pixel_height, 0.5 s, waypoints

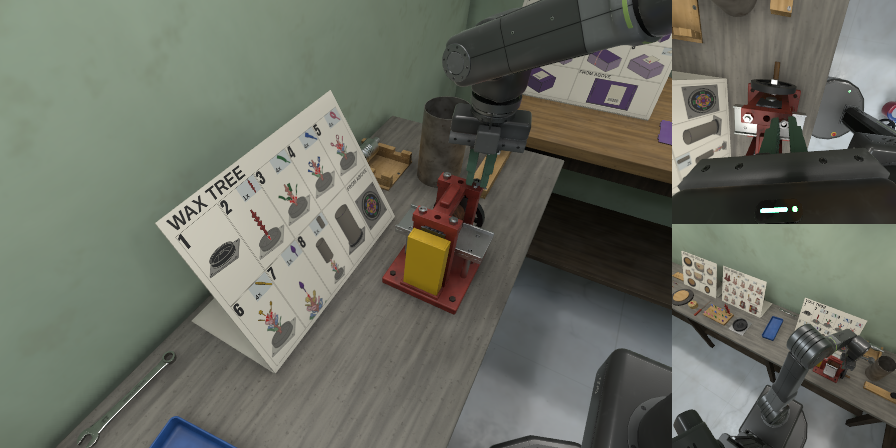R 219 441 560, 0 100 0, 94 -1 -33, 12. Camera 626, -3 69 72, 100 5 0

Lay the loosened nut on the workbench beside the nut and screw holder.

R477175188500428500494
